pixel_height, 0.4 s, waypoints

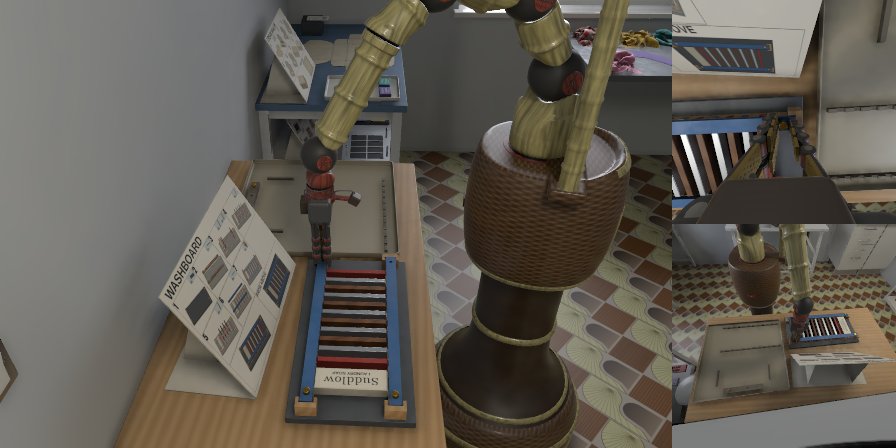R -43 879 1091, 0 100 1, 6 -1 100, 19. Base. Camera 950, -1 59 81, 100 1 0

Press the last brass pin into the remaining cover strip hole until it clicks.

R321252073500500500502 B500500500
